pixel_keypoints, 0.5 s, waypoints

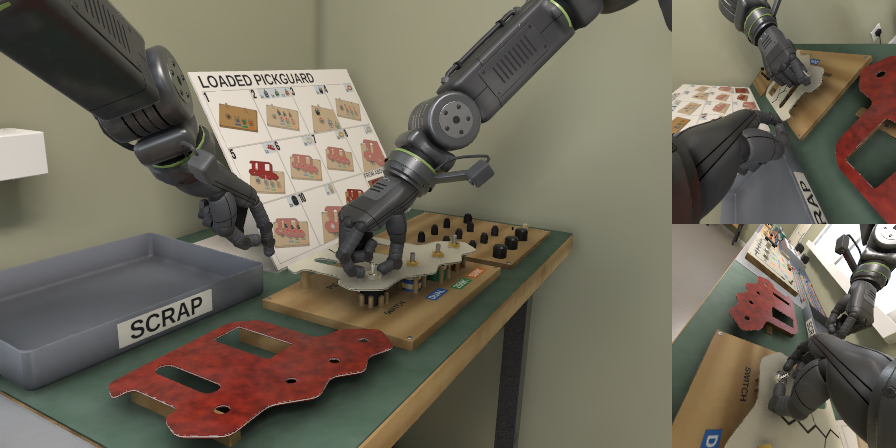R 39 62 695, -7 97 24, -85 7 -52, 9, tips 14 24 91, 15 55 91, 5 36 62, -8 34 55, -18 33 50. L -117 36 647, -11 93 34, -62 20 -76, 0, tips 28 -66 80, 24 -92 102, 5 -33 54, -8 -32 50, -19 -32 46. Base. Camera 273, 1 -96 -26

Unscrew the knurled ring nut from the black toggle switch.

R536424504535575500530582495t500505499i500494498m500500496r500501496l500500497 L398387501383553498401545504t500500500i500501500m500500500r500500500l500500500 B500500500
